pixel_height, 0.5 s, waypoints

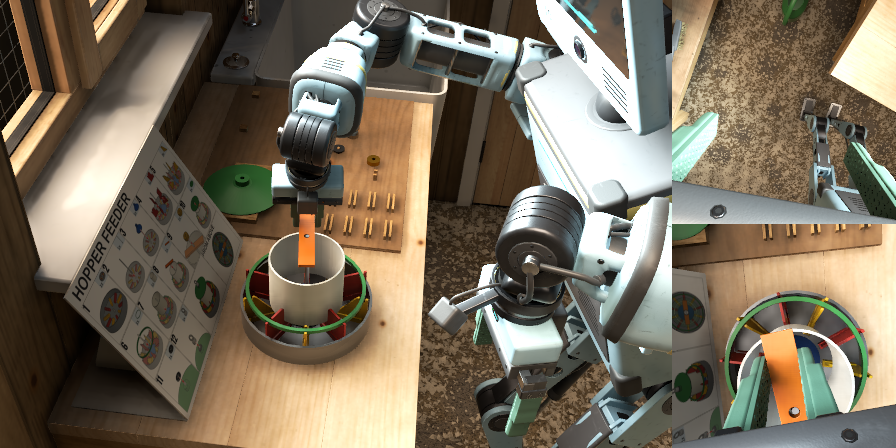R -17 884 995, -1 97 25, 100 0 2, 25. L 201 685 521, 0 100 0, -15 0 99, 110. Base. Camera 1082, 2 67 74, 100 -4 0

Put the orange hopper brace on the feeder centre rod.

R306224185500500500475 L499377398
